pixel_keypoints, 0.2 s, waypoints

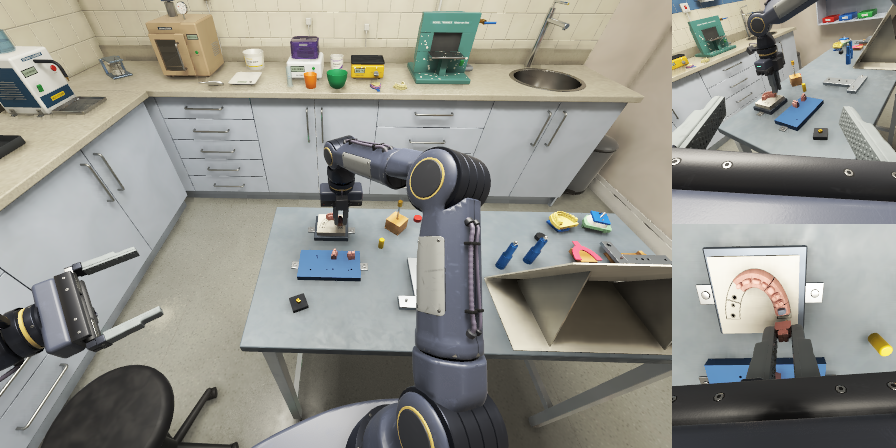R 13 -11 824, 0 71 70, 100 -3 3, 14. L -321 97 463, 79 -38 48, 57 75 -35, 110. Base. Camera 643, 0 -71 -70

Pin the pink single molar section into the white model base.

R504446506500494506507495505 L213645500319636500293540500 B500500500
